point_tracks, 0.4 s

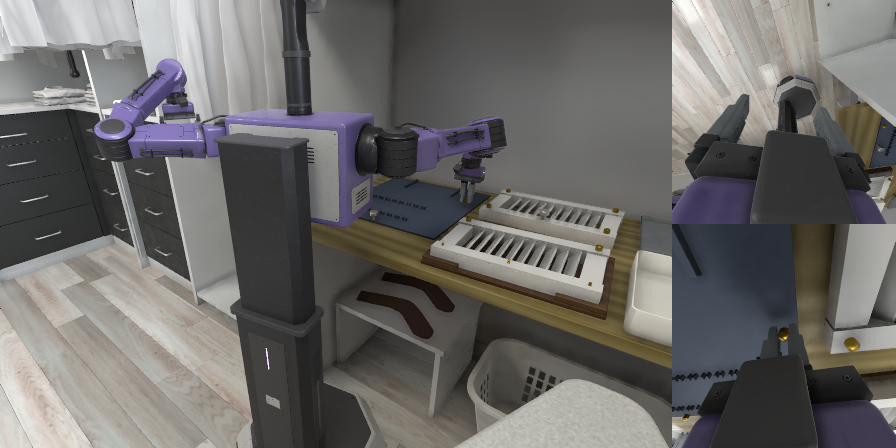R 485 -94 1383, 2 91 40, 80 23 -56, 15. L -517 -284 1266, 2 92 40, 92 -17 35, 94. Base. Camera 528, -2 -92 -40
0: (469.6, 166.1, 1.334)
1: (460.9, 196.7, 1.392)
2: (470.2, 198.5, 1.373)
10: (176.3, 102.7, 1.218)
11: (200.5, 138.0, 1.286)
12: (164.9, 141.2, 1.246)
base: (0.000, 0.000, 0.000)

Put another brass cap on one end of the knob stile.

0: (471.9, 148.5, 1.308)
1: (465.0, 180.8, 1.362)
2: (470.5, 181.7, 1.351)
10: (176.2, 102.7, 1.218)
11: (200.4, 138.0, 1.286)
12: (164.8, 141.2, 1.245)
